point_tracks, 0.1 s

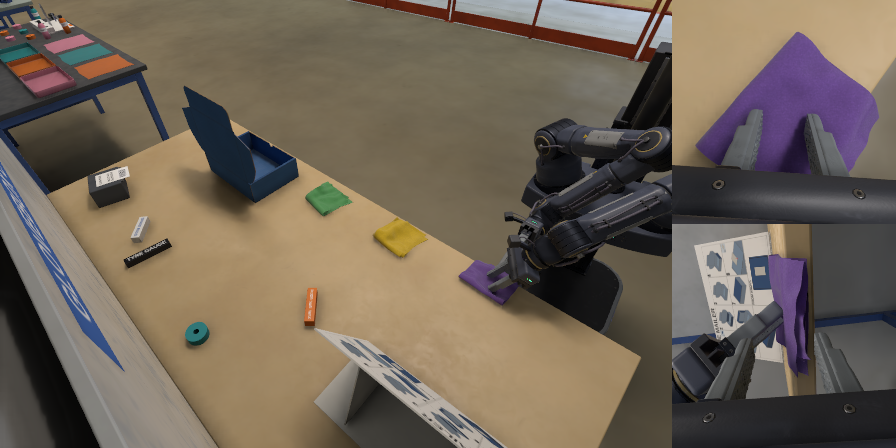R 504 94 1091, -71 58 -40, 13 67 73, 51. L 427 154 1028, -50 53 68, 21 -69 69, 36. Base. Camera 1675, -6 -71 -70
0: (530.7, 231.3, 1.139)
1: (512.3, 248.0, 1.065)
2: (507.1, 262.8, 1.117)
10: (529.8, 258.9, 0.947)
11: (491.3, 271.6, 1.048)
12: (493.0, 287.9, 1.009)
base: (0.000, 0.000, 0.000)

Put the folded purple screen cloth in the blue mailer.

0: (530.2, 232.4, 1.143)
1: (512.3, 248.2, 1.066)
2: (506.6, 263.8, 1.120)
10: (529.4, 259.5, 0.948)
11: (491.2, 272.1, 1.050)
12: (492.9, 288.3, 1.011)
